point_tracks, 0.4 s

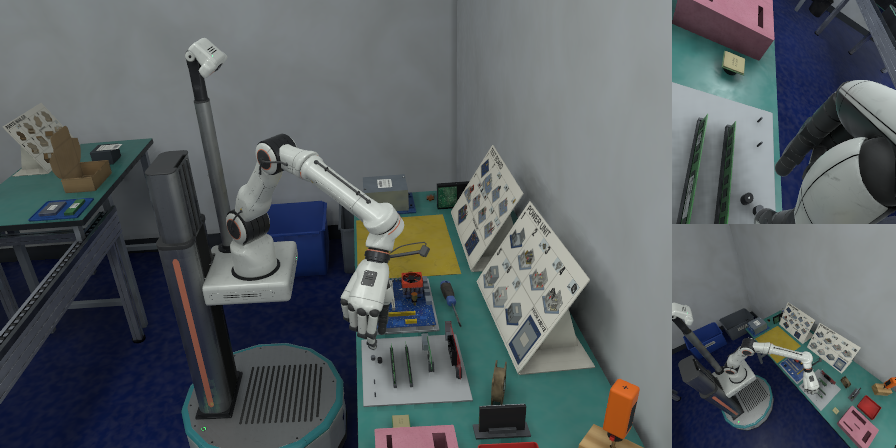R 104 287 1530, 8 88 48, -42 46 -78, 25, tips 22 32 177, 22 93 179, 9 62 105, -14 57 94, -30 56 84. Base. Camera 1048, -9 -88 -46
0: (373.6, 296.9, 1.473)
1: (378.9, 330.2, 1.547)
2: (372.5, 340.8, 1.512)
3: (0.022, 0.032, 0.177)
4: (0.022, 0.093, 0.179)
5: (0.009, 0.062, 0.105)
6: (-0.014, 0.057, 0.094)
7: (-0.030, 0.056, 0.084)
base: (0.000, 0.000, 0.000)

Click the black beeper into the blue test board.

0: (374.3, 301.1, 1.478)
1: (378.6, 336.7, 1.544)
2: (374.8, 342.9, 1.523)
3: (0.022, 0.044, 0.176)
4: (0.022, 0.084, 0.177)
5: (0.009, 0.062, 0.104)
6: (-0.014, 0.057, 0.093)
7: (-0.030, 0.055, 0.085)
